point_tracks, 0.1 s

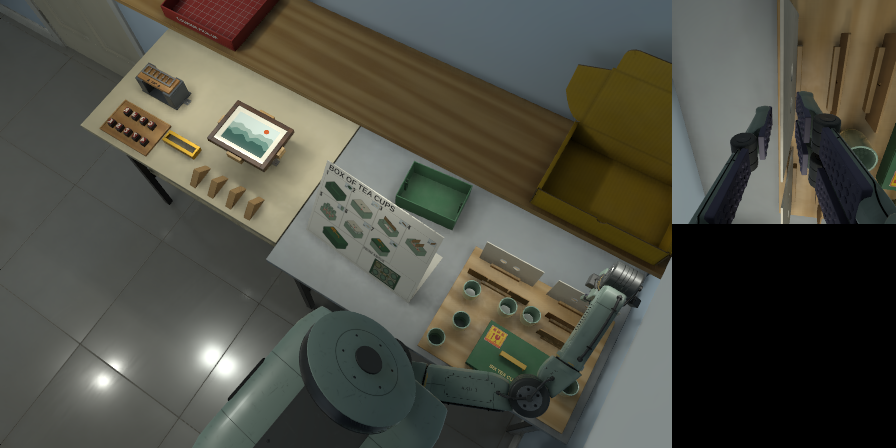R 720 201 1593, 13 28 95, -53 83 -18, 20. Base. Camera 1763, -7 -39 -92
0: (605.3, 287.1, 1.479)
1: (594.7, 288.5, 1.597)
2: (588.2, 300.7, 1.590)
base: (0.000, 0.000, 0.000)

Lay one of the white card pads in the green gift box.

0: (604.9, 283.8, 1.498)
1: (592.6, 289.5, 1.614)
2: (587.1, 300.4, 1.604)
